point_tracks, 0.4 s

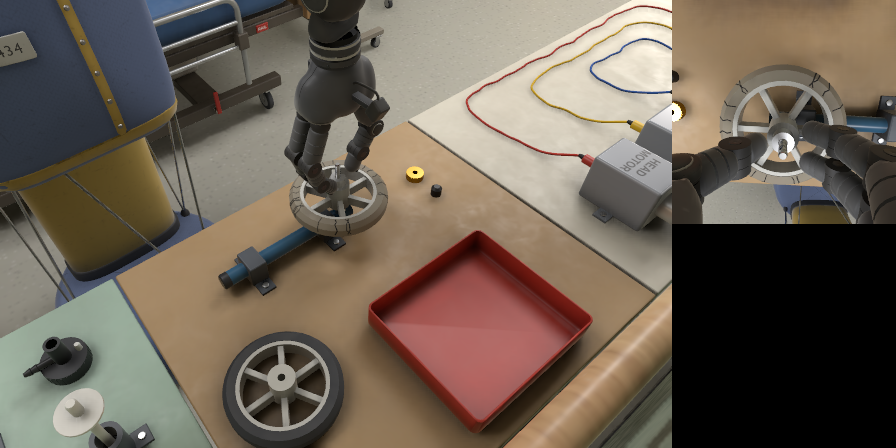R 3 -81 736, 2 66 75, -79 47 -39, 30, tips 0 -27 176, 15 25 178, -15 26 178. Camera 1384, -2 -66 -75
0: (335.3, 96.6, 0.646)
1: (350.2, 159.7, 0.746)
2: (323.0, 174.4, 0.727)
3: (0.000, -0.027, 0.176)
4: (0.015, 0.025, 0.178)
5: (-0.015, 0.026, 0.178)

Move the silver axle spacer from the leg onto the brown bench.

0: (335.3, 103.5, 0.653)
1: (350.1, 165.1, 0.754)
2: (323.1, 179.9, 0.734)
4: (0.015, 0.024, 0.178)
